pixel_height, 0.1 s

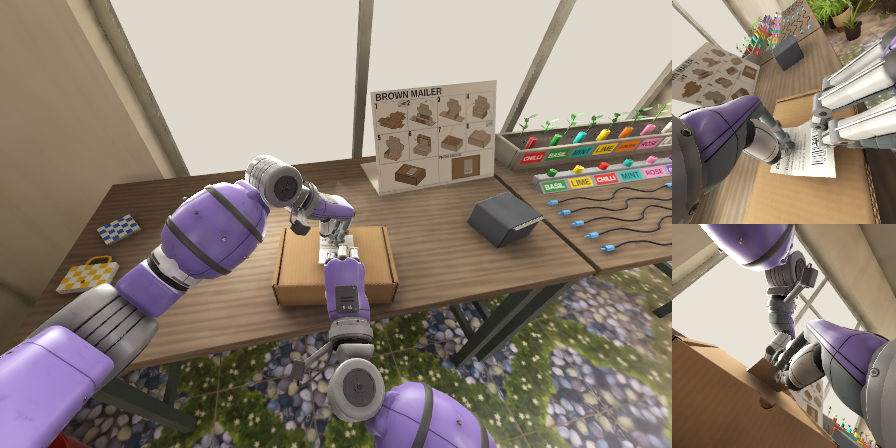R 5 412 314, 2 50 87, -8 -86 50, 0, tips 16 37 124, 21 51 125, 4 51 124, -12 49 121. L 1 438 388, 1 100 2, -85 2 -53, 0, tips 14 -42 123, 22 -48 125, 3 -48 124, -12 -51 122. Base. Head -1 45. Camera 532, 0 71 71, 100 0 0

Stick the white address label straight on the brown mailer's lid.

R337261120500500500504t500498500i500502500m500504500r500504500 L335243083499500501500t504476488i498514493m501506497r500499500 B500500500
